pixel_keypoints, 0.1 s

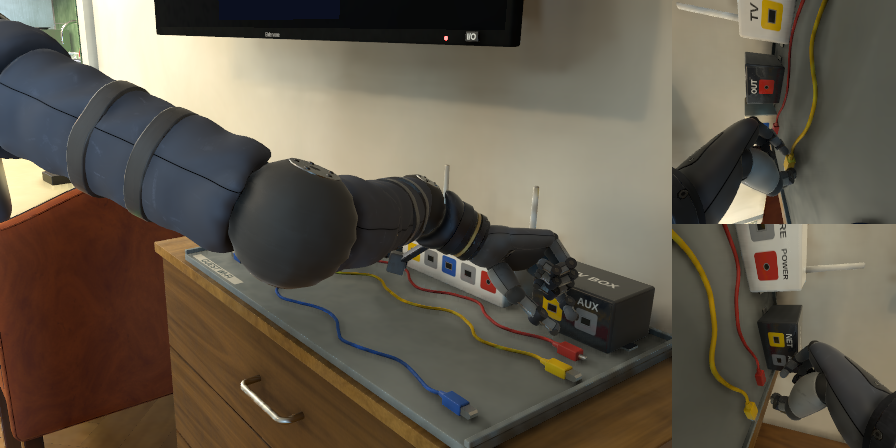R 267 111 788, 54 78 -30, 74 -28 61, 15, tips 15 26 124, 15 67 125, 6 44 75, -10 40 67, -21 39 59. L -67 40 1147, -37 51 77, -82 20 -53, 11, tips 14 -28 124, 15 -64 125, 7 -44 72, -9 -40 64, -21 -39 58. Base. Camera 1247, 0 -96 -29

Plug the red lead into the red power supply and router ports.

R659519500712646498729628502t500500500i500500500m500500500r500501499l499500500 L488465498454524498473517500t501502500i500497500m500500501r499500501l500500502 B500500500
